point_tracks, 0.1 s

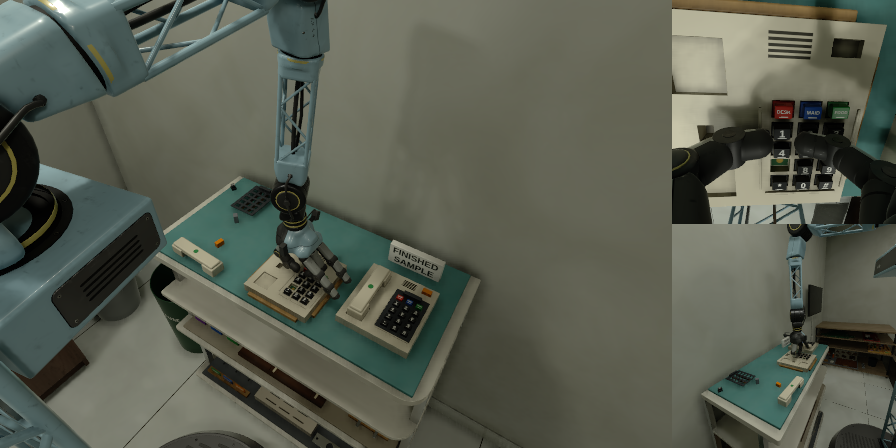R -91 132 1099, 4 76 65, 85 31 -42, 19, tips 0 -22 158, 30 124 158, 0 20 161, -30 124 158. Base. Camera 896, 3 -74 -68
0: (297.0, 239.4, 1.021)
1: (295.9, 269.0, 1.107)
2: (307.4, 274.1, 1.091)
3: (0.000, -0.022, 0.158)
4: (0.030, 0.124, 0.158)
5: (0.000, 0.020, 0.161)
6: (-0.030, 0.124, 0.158)
base: (0.000, 0.000, 0.000)

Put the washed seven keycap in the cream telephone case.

0: (296.3, 238.2, 1.022)
1: (295.2, 267.9, 1.108)
2: (307.0, 272.8, 1.092)
3: (0.000, -0.023, 0.158)
4: (0.030, 0.124, 0.157)
6: (-0.030, 0.124, 0.157)
